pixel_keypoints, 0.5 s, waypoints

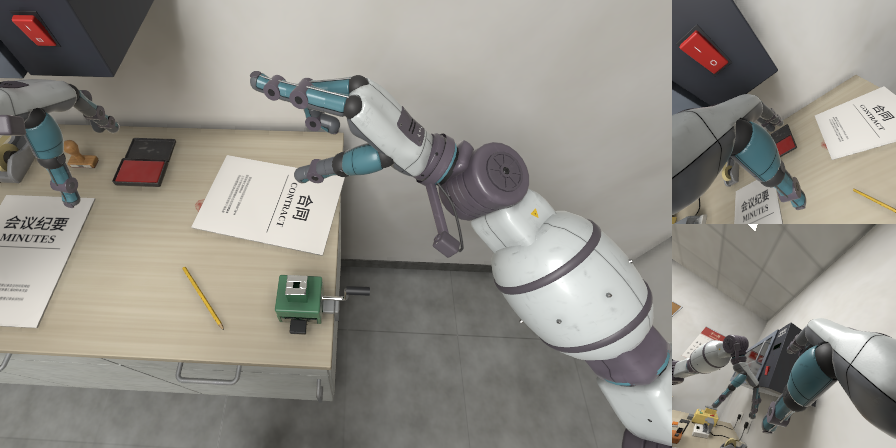R -58 -111 450, -94 -2 33, -25 -62 -75, 83, tips 21 -14 152, 22 125 154, 8 54 93. L -379 -102 573, 1 50 86, -5 86 -50, 119, tips 22 14 152, 30 -130 154, 6 -130 154. Camera 711, -1 -50 -86

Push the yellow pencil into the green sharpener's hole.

R446410494402491524331438514t500500500i500504498m500500500 L198305500235455500269350500
